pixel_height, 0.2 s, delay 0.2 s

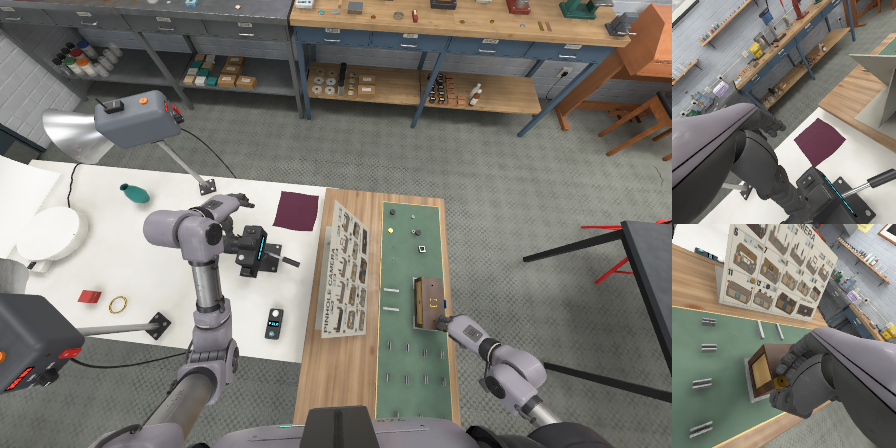R 370 825 -61, 2 100 2, -66 0 75, 24, tips 15 27 124, 22 66 125, 5 66 126, -11 40 66, -27 38 59. L -285 620 251, 0 100 0, -29 0 -96, 96, tips 15 12 123, 26 -105 124, 5 -106 125, -16 -106 122, -40 -102 103. Base. Head -3 69. Camera 939, 0 93 36, 100 0 0

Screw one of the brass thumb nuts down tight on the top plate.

R446329115499420501501t500500500i500500500m500500500r500500500l500500500 L239220319500500500500 B500500500
